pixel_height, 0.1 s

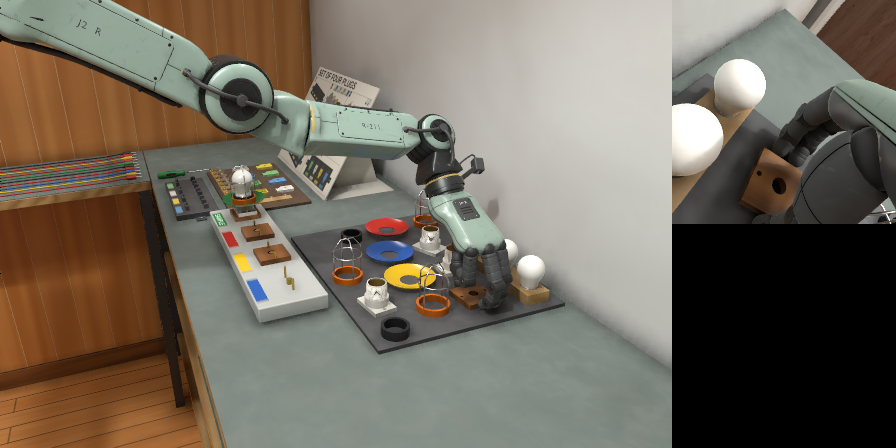R 220 485 842, 1 100 -1, 41 -1 -91, 59, tips 20 14 149, 31 92 150, 9 93 149, -13 48 79. Base. Camera 512, -1 39 92, 100 3 0

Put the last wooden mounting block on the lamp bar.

R474291021499500500481t500505500i500496500m500496500r500500500 B500500500
